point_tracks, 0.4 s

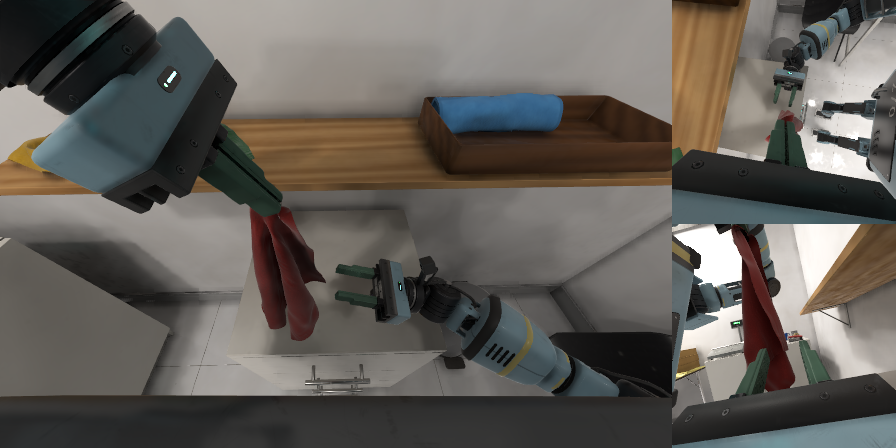R 13 108 420, -95 -23 -23, 2 -75 66, 42. L -67 -23 214, 43 47 77, 0 85 -52, 2. Base. Head 0 49. Camera 1323, 0 -66 -75
0: (398.7, 291.6, 0.448)
1: (341.7, 297.4, 0.399)
2: (341.8, 266.4, 0.441)
10: (115.8, 74.6, 0.122)
11: (262.8, 207.7, 0.209)
12: (266.6, 189.4, 0.220)
base: (0.000, 0.000, 0.000)
head: (0.002, 0.851)

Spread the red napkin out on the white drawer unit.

0: (378.3, 287.7, 0.441)
1: (318.0, 292.0, 0.394)
2: (320.2, 263.0, 0.433)
10: (115.7, 74.4, 0.122)
11: (262.8, 207.8, 0.208)
12: (266.7, 189.2, 0.220)
head: (0.002, 0.849)
